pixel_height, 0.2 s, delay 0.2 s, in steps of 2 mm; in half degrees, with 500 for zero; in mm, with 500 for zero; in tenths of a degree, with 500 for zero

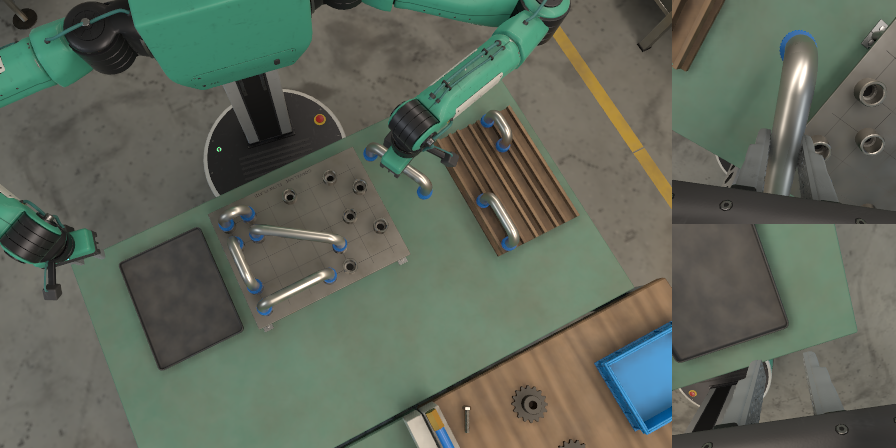R -542 1044 183, -1 100 1, -95 0 -30, 35. L 135 1038 390, 0 100 0, -62 0 -79, 24. Base. Camera 2081, -1 97 24, 100 1 0

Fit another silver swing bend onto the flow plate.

R088256519 L355179520501478500476 B500500500
